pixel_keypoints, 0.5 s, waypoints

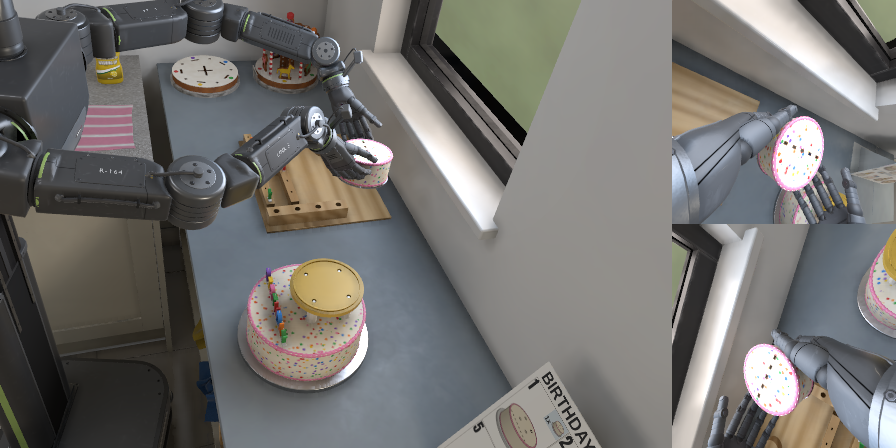R 43 -169 1314, 37 -34 86, 34 92 22, 16, tips 58 74 72, 26 99 98, 5 106 103, -16 100 99, -36 84 85. L 48 -210 1360, 11 85 -52, -45 -42 -79, 16, tips 58 -74 73, 26 -99 98, 5 -105 103, -17 -99 99, -37 -85 85. Base. Camera 1909, 12 -74 -67

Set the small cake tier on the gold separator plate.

R498405501516376502520390499i500500501m500487505r500500500l500500500 L513307497517360501522367492t500500500i500501500m501513505r500499500l500500500 B491482482
